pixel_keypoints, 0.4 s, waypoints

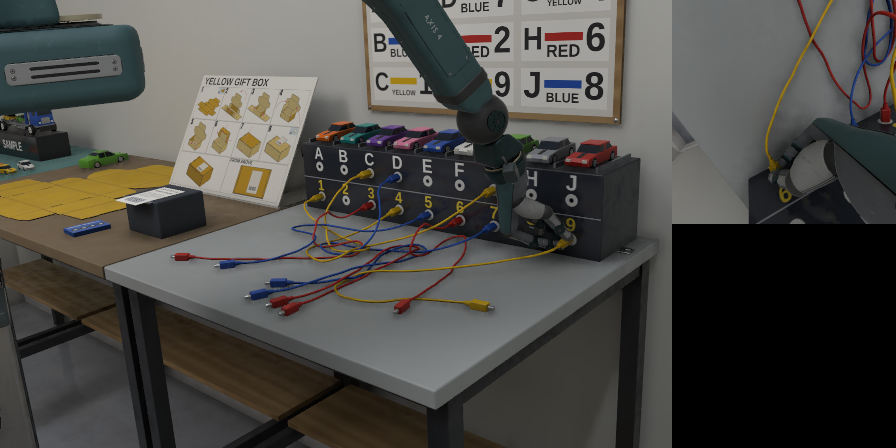R 355 23 1149, 89 46 3, -36 66 66, 0, tips 16 38 124, 16 57 126, 7 45 62. Base. Camera 407, -7 -96 -28

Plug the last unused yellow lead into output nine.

R661465503730510503723522503t502533483i506466481m500500500 B500500500
